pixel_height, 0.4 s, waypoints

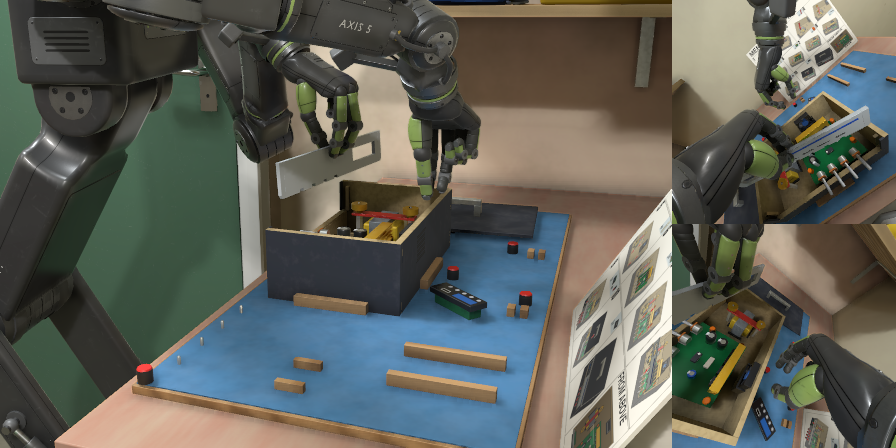R 122 230 934, 0 100 0, 42 0 91, 24, tips 15 28 124, 24 66 126, 7 66 125, -10 40 66, -21 39 60. L -8 199 1036, 10 99 -7, -88 12 46, 1, tips 15 -38 123, 24 -53 125, 6 -54 125, -10 -43 56, -22 -41 51. Base. Camera 390, 0 29 96, 100 1 0

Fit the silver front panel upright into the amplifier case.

R430184159500500500499t500500500i500500500m500500500r500500500l500500500 L310167159503480506499t502486494i498509496m500507497r500500500l501501501 B500500500
